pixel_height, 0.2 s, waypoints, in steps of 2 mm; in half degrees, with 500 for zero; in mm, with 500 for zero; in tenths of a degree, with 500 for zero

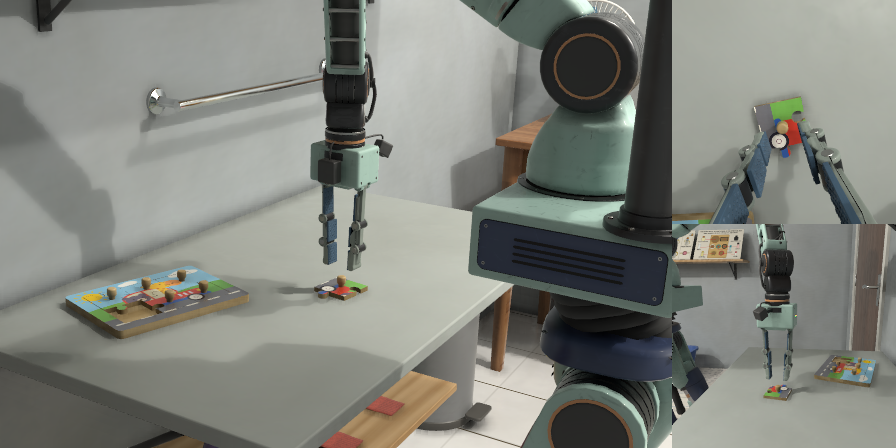R 23 486 1408, 0 100 0, 81 0 -59, 36. Base. Camera 1303, 1 30 96, 100 -3 0

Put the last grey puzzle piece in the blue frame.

R341255406
